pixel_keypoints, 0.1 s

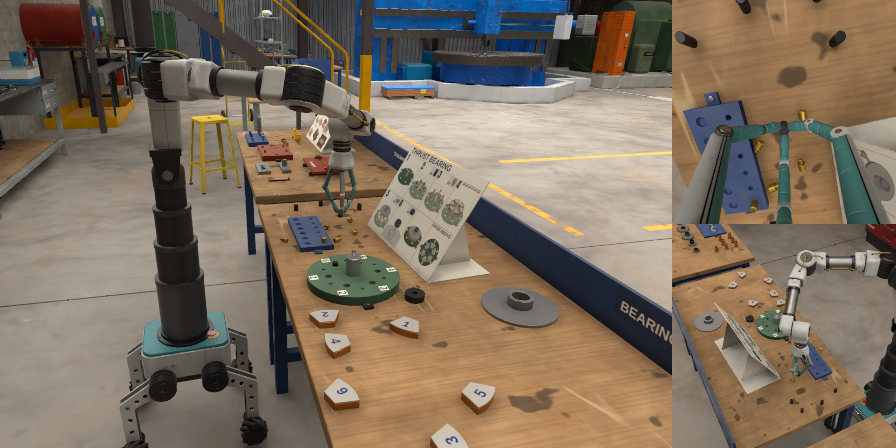R 15 -45 1646, -1 93 37, 90 17 -40, 10, tips 0 -12 199, 11 7 200, -8 6 199. Base. Camera 1434, 1 -93 -37

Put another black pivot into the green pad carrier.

R508424452504478453510480453t500516494i479487490m520488490 B500500500
